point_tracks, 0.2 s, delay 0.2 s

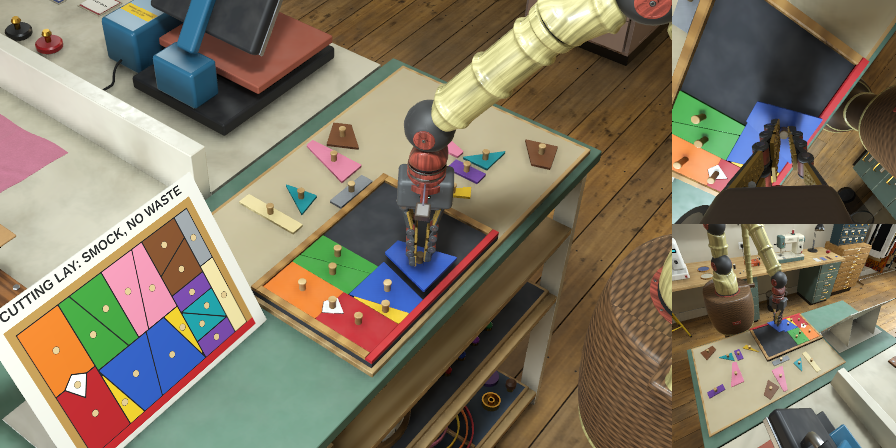R 149 46 1791, 0 73 69, 100 6 -7, 12. Base. Camera 1354, -1 -72 -69
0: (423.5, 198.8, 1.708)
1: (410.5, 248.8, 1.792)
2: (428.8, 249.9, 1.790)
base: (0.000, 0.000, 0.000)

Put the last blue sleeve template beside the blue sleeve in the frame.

0: (423.0, 206.1, 1.720)
1: (413.4, 255.6, 1.803)
2: (424.8, 256.3, 1.802)
